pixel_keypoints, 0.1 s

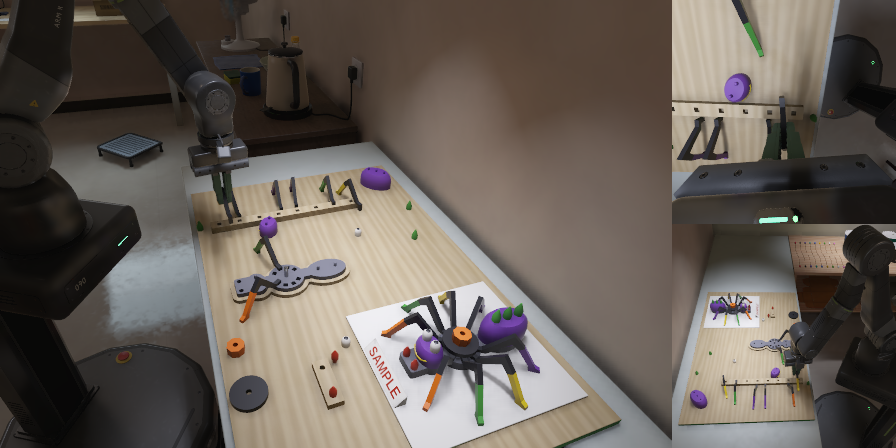R -244 -59 952, -4 81 59, -89 24 -39, 7. Base. Camera 1399, 2 -82 -57

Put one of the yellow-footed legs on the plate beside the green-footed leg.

R390366458402445458392447462 B500500500
